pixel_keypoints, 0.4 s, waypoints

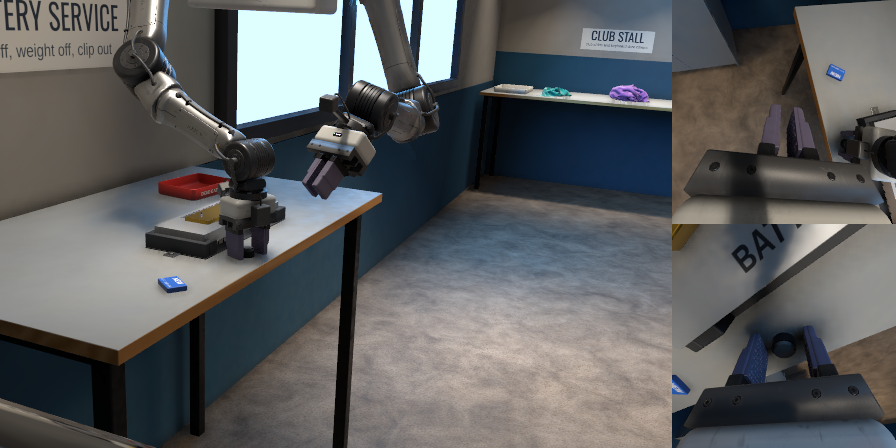R -168 48 1371, -5 96 27, 71 -16 68, 46. L -30 -62 1175, -52 80 -32, -73 -22 64, 12. Base. Camera 442, 5 -96 -27

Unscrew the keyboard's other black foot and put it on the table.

R413386488394482496429479480 L518359500 B500500500
